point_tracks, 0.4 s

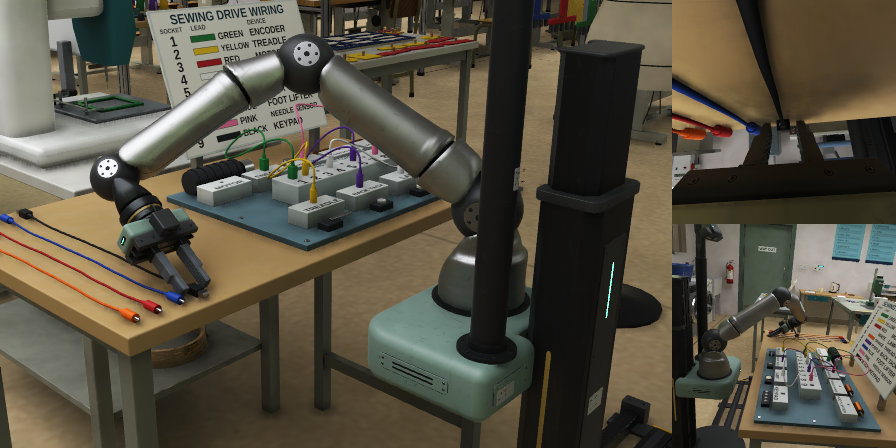R -218 89 1271, 60 73 -32, 67 -25 69, 31. Base. Camera 539, 1 -94 -34
0: (148.4, 223.7, 1.309)
1: (177.2, 287.0, 1.254)
2: (203.9, 276.8, 1.289)
base: (0.000, 0.000, 0.000)

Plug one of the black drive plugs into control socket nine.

0: (148.6, 223.7, 1.309)
1: (185.7, 283.8, 1.264)
2: (196.2, 279.8, 1.278)
